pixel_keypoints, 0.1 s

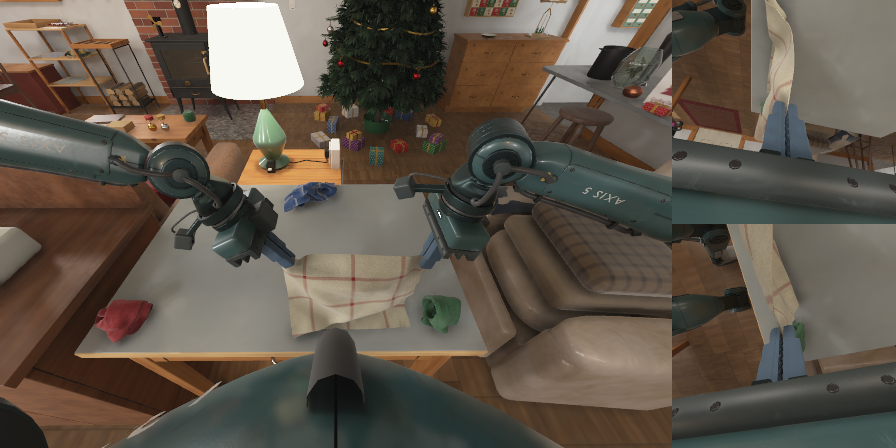R 158 63 431, -14 70 70, 0 -70 71, 2. L -86 60 428, 51 61 61, -1 -71 71, 2. Base. Head 0 45. Camera 1320, 0 -71 -71

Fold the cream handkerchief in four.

R613472578586553561581536567 L406482578454535569452552563 B500500500
